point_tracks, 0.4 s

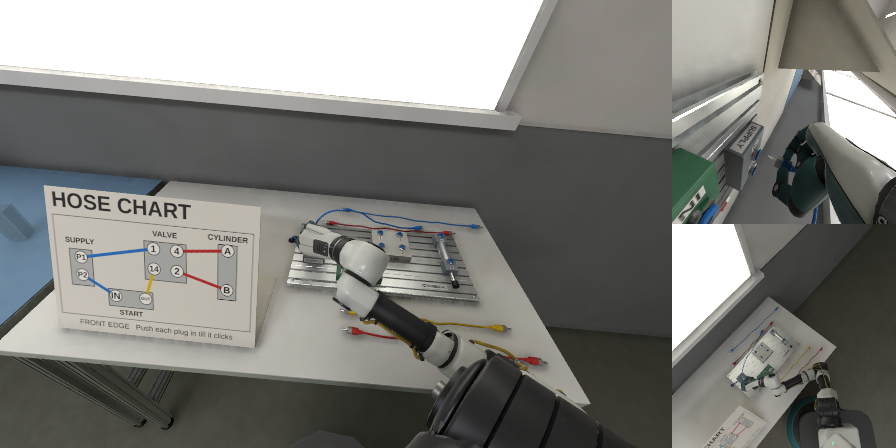R -58 28 694, -8 -32 94, -100 -1 -9, 2, tips 18 35 106, 18 59 108, 6 44 63, -10 42 56, -22 42 51. Base. Head -41 36. Camera 565, 7 -76 -65
0: (313.9, 252.1, 0.580)
1: (317.7, 233.3, 0.695)
2: (309.7, 233.2, 0.693)
3: (0.018, 0.035, 0.106)
4: (0.018, 0.059, 0.108)
5: (0.006, 0.044, 0.063)
6: (-0.010, 0.042, 0.056)
7: (-0.022, 0.042, 0.051)
base: (0.000, 0.000, 0.000)
head: (-0.715, 0.620)

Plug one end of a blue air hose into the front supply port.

0: (314.6, 255.8, 0.586)
1: (317.7, 235.0, 0.699)
2: (310.3, 234.9, 0.697)
3: (0.020, 0.057, 0.091)
4: (0.023, 0.037, 0.092)
5: (0.006, 0.045, 0.063)
